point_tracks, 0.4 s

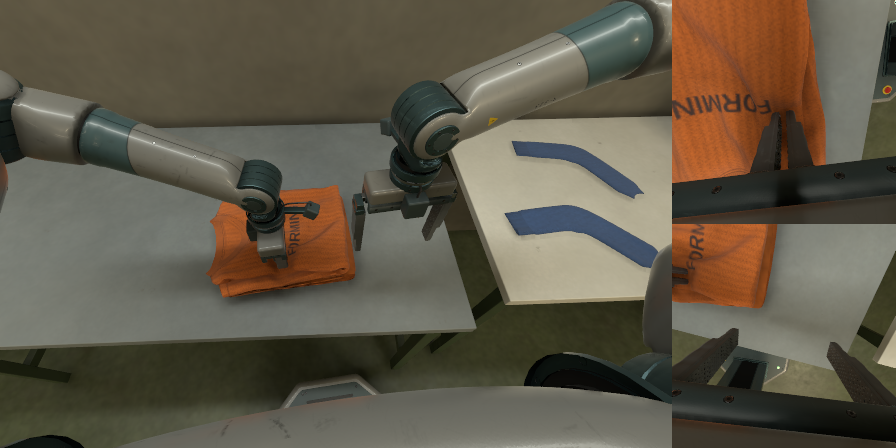R 109 26 557, 0 57 82, 99 -14 10, 128. L -128 86 688, 0 57 82, 17 81 -56, 8. Base. Head -8 55. Camera 1481, 0 -57 -82
0: (403.8, 195.9, 0.459)
1: (353.8, 242.1, 0.550)
2: (428.3, 231.2, 0.564)
10: (272.2, 232.1, 0.589)
11: (281.6, 264.8, 0.680)
12: (280.8, 254.3, 0.696)
base: (0.000, 0.000, 0.000)
head: (-0.139, 0.962)

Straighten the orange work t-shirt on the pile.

0: (403.7, 195.9, 0.459)
1: (353.7, 242.0, 0.550)
2: (428.2, 231.2, 0.564)
10: (273.3, 238.4, 0.583)
11: (282.7, 270.8, 0.673)
12: (281.9, 259.7, 0.690)
